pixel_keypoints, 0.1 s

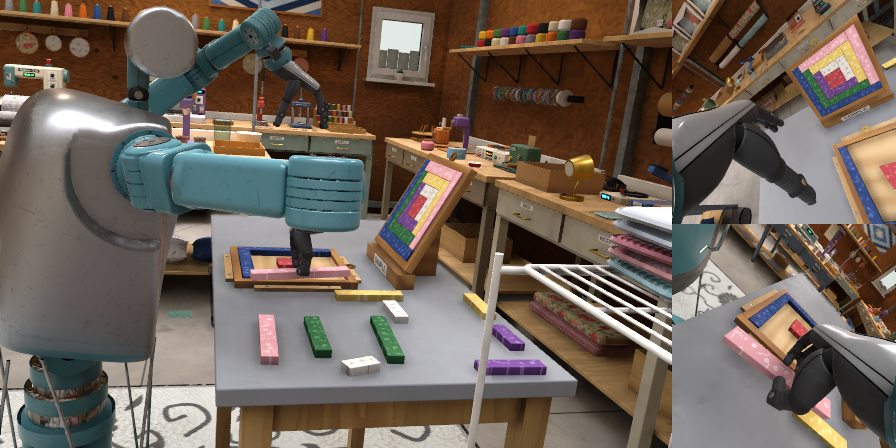R -70 95 1164, -9 97 22, -24 -23 94, 11, tips 17 28 107, 17 64 108, 6 43 65. L -79 -231 1397, -8 97 23, -87 4 -48, 96, tips 15 12 123, 21 -106 124, 4 -106 125. Base. Camera 411, 8 -97 -23

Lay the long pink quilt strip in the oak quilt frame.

R469474542465564547463559537t500504498i501494497m500501498 L468267500441346500487349500 B500500500
